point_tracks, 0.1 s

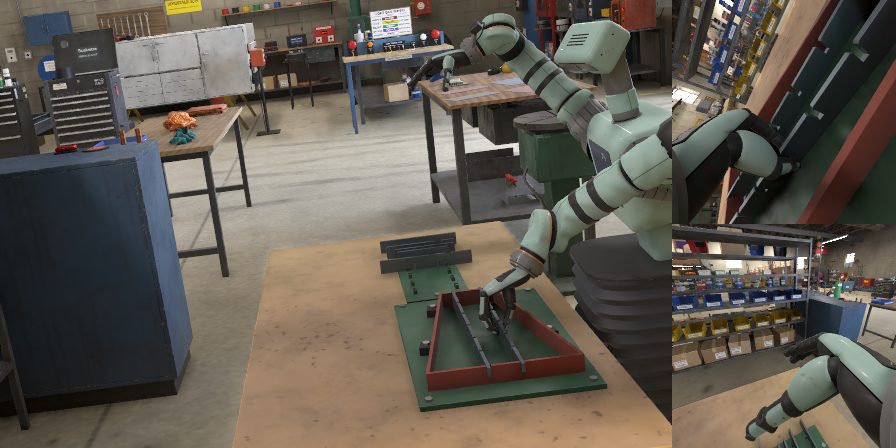R 213 -318 1951, -48 83 -28, -72 -19 67, 81, tips 13 -10 103, 18 89 104, 3 90 105. L 303 193 1567, 5 100 -1, 100 -5 4, 2, tips 13 -32 105, 16 -46 106, 3 -47 105. Base. Camera 646, -13 -96 -25
0: (450.3, 44.7, 1.984)
1: (445.0, 86.9, 1.918)
2: (410.4, 83.4, 1.985)
3: (0.013, -0.010, 0.103)
4: (0.018, 0.089, 0.104)
5: (0.003, 0.090, 0.105)
10: (495.4, 262.6, 1.568)
11: (504.5, 327.1, 1.568)
12: (492.8, 327.7, 1.567)
13: (0.013, -0.032, 0.105)
14: (0.016, -0.046, 0.106)
15: (0.003, -0.047, 0.105)
base: (0.000, 0.000, 0.000)

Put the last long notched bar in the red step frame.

0: (450.4, 44.7, 1.984)
1: (445.1, 86.9, 1.917)
2: (410.5, 83.4, 1.985)
10: (495.6, 262.8, 1.568)
11: (506.1, 327.2, 1.568)
12: (491.8, 328.0, 1.567)
13: (0.013, -0.029, 0.105)
14: (0.016, -0.048, 0.106)
15: (0.003, -0.050, 0.106)
